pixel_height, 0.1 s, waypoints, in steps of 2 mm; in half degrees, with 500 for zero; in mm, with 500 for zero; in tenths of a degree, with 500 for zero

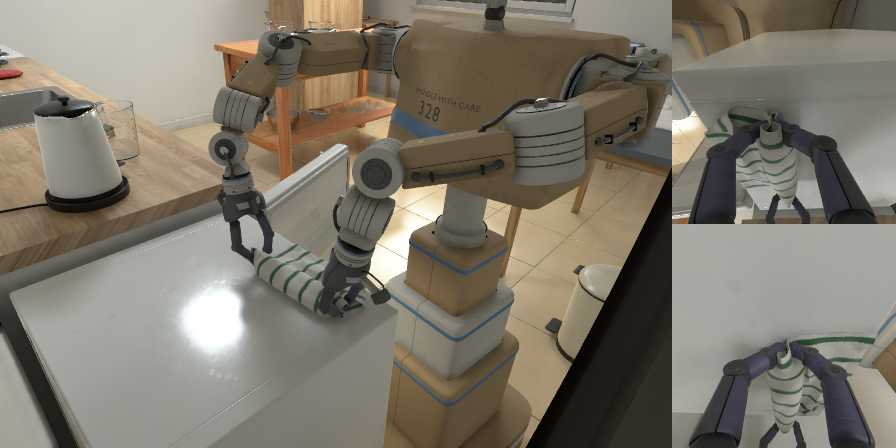R -155 534 764, 19 96 -19, 72 0 70, 1, tips 0 -6 147, 0 12 147. L 4 533 600, -19 96 19, -72 0 -70, 1, tips 0 -5 144, 0 -22 145. Base. Camera 1409, 1 51 86, 100 -2 0

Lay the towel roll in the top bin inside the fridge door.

R257252443501499500499t500529481i500459472 L333306443499499499499t500491495i500516494 B500500500
